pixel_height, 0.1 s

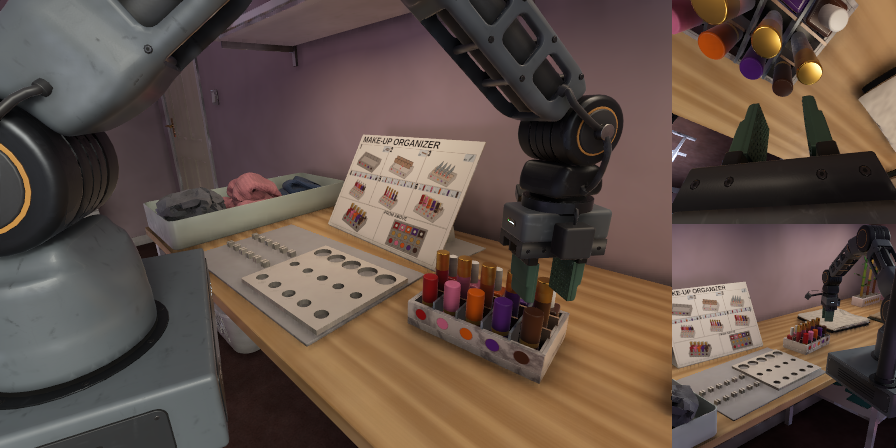R 247 227 379, 0 100 -1, 100 0 0, 38. Base. Camera 358, -2 33 94, 100 5 0

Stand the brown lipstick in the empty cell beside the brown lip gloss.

R540254177491500500500 B500500500
